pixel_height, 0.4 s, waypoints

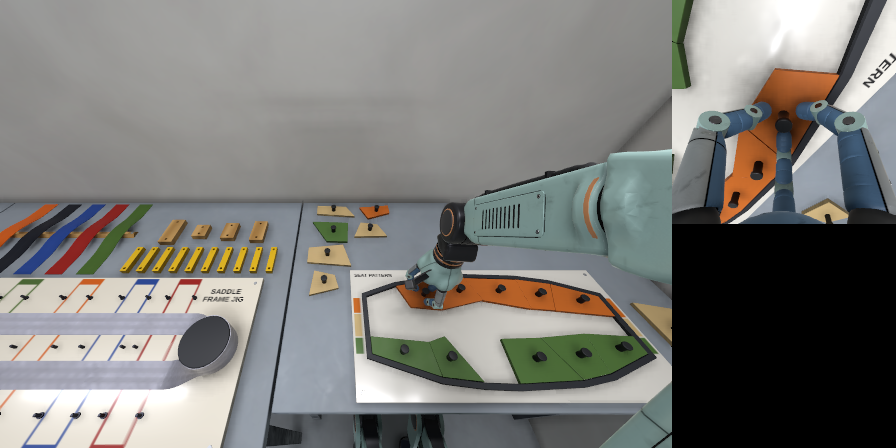R 229 531 274, -1 100 1, 1 -1 100, 31, tips 0 -24 147, 20 12 147, -20 11 147. Base. Head 0 46. Camera 562, 0 72 70, 100 0 0

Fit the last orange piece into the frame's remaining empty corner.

R427287048500500500501t500500500i500500500m500500500 B500500500
